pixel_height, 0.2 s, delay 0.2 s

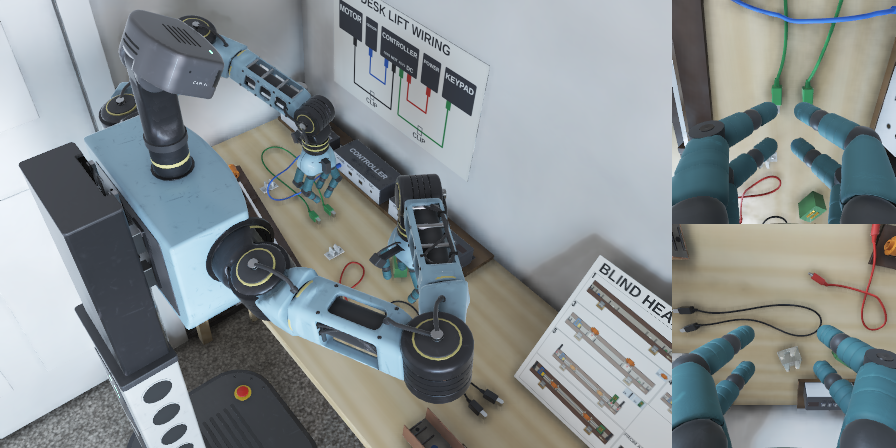R 132 948 763, 0 100 0, -61 0 80, 52, tips 19 -33 131, 19 36 131, -19 36 131, -19 -36 131. L -45 1051 1115, 1 100 1, 82 -1 57, 13, tips 19 16 130, 19 -13 129, -19 -14 129, -19 14 129. Base. Camera 1142, 0 72 69, 100 0 0

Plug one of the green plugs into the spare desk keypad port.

R407280193500500500477t500510500i500487500m500487500r500513500 L312195079499500501507t500502502i500495502m500496502r500504502 B500500500
